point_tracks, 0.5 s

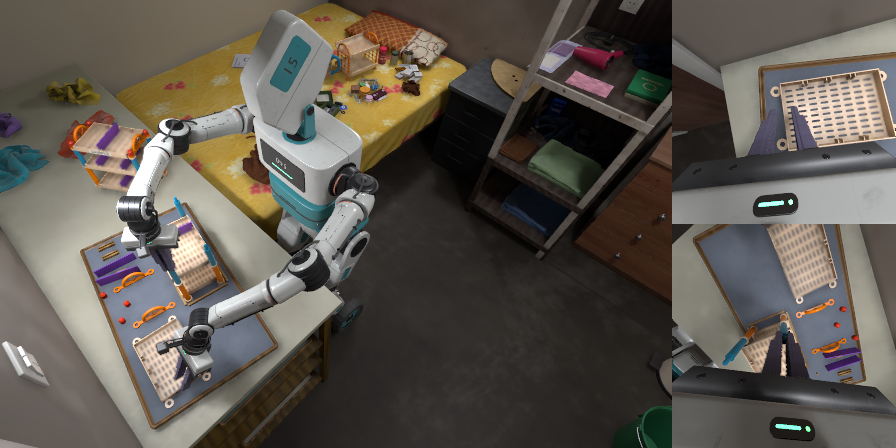R -486 121 1116, -4 61 79, -99 6 -9, 8. L -435 443 1090, -39 76 52, -63 -63 45, 27. Base. Camera 1218, 3 -60 -80
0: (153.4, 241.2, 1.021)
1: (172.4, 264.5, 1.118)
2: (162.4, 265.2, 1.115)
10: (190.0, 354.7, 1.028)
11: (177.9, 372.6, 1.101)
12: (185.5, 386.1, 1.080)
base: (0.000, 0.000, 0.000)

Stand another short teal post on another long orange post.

0: (152.8, 241.8, 1.021)
1: (170.7, 264.7, 1.118)
2: (163.6, 265.2, 1.116)
10: (189.5, 355.2, 1.028)
11: (177.5, 373.1, 1.101)
12: (185.1, 386.6, 1.080)
